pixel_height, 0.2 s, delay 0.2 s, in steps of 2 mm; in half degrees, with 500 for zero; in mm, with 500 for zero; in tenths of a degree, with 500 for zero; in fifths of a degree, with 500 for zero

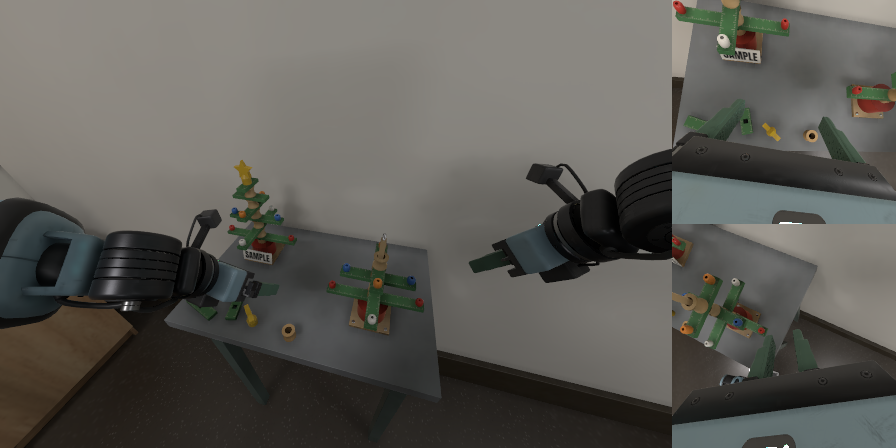R 252 283 256, -20 87 46, 92 0 39, 26. L -174 364 282, 23 81 54, 92 0 -38, 104. Base. Head 0 38. Camera 1297, 0 62 79, 100 0 0

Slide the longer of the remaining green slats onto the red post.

R485261507 L211285450494511504500
